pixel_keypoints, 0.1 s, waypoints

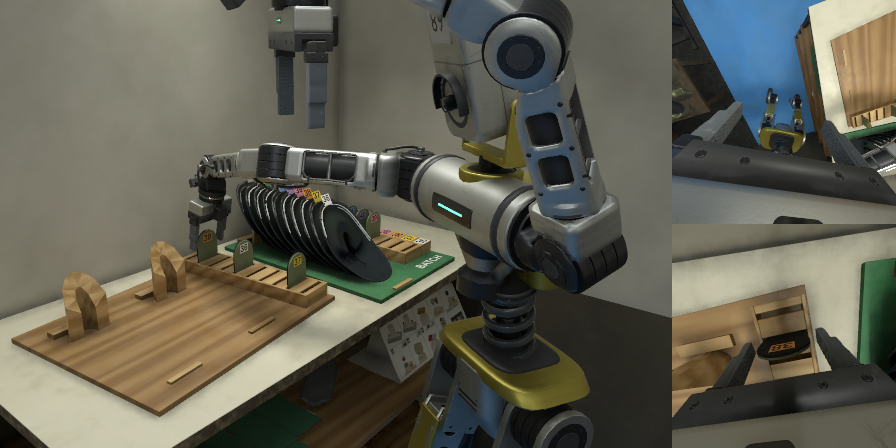R -342 43 1555, -18 89 41, 54 -26 80, 85. L -45 -140 729, -1 95 31, -36 -30 88, 110. Base. Camera 628, 1 -95 -31

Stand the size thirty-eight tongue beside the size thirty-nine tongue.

R375461499363528510380517489 L461178500 B500500500
